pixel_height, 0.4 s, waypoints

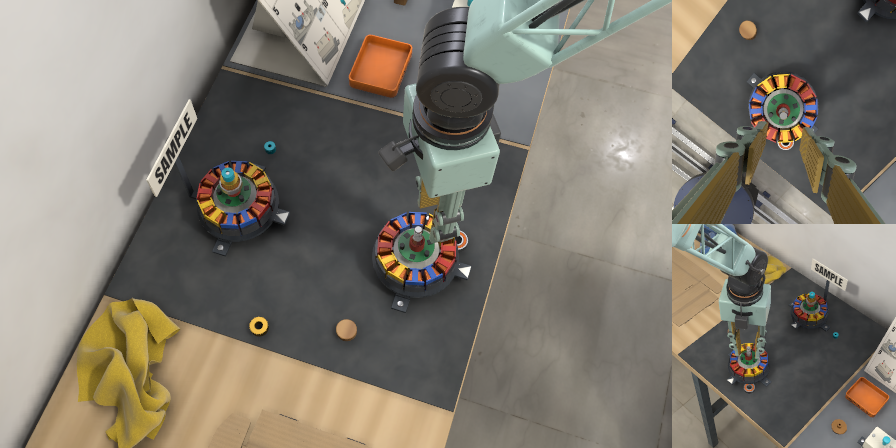R 97 982 510, 0 100 0, -24 -1 97, 47. Camera 1131, -4 89 45, 100 5 0

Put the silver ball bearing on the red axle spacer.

R466211103500487500500
